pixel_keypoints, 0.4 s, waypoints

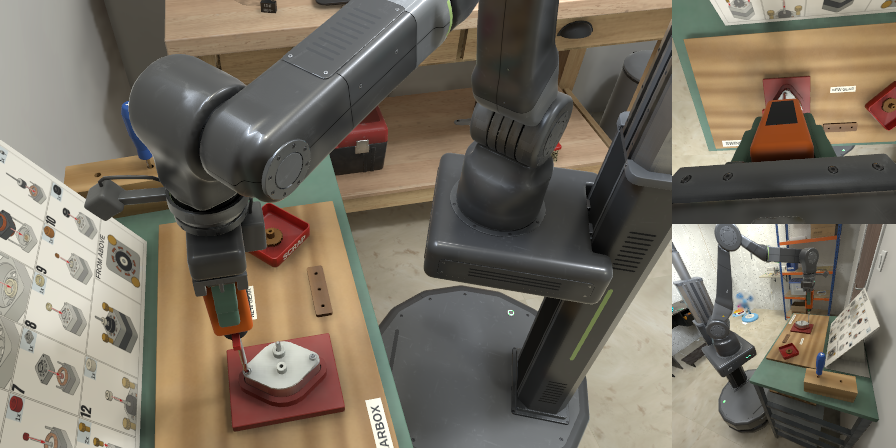R -114 74 604, -3 70 71, -21 -70 68, 42. Base. Camera 1564, 0 -68 -73

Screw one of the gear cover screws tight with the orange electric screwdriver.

R378492512397639521393580507 B500500500
